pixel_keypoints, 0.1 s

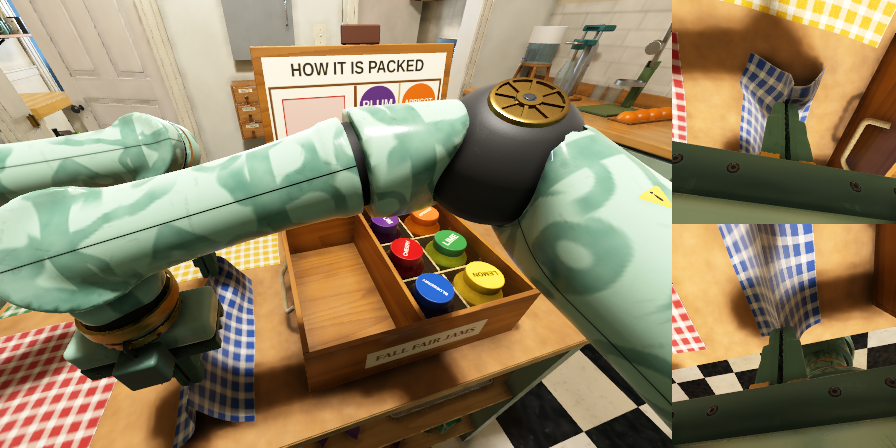R -175 178 307, 0 78 62, 96 -17 21, 2. L -217 76 437, -1 78 62, 96 -16 22, 2. Base. Head 0 38. Camera 436, 0 -79 -62

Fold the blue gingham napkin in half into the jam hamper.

R303609455344704468361698465 L345459471377548475367551478 B500500500 E501500
